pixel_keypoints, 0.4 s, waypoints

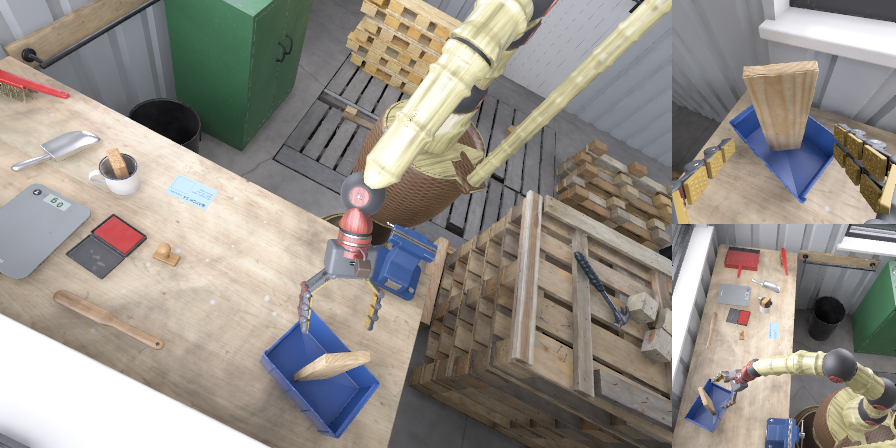R 2 208 703, -17 95 26, -96 -10 -27, 125. Camera 927, 28 -48 -83

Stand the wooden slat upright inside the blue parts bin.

R520533435545621443470618437
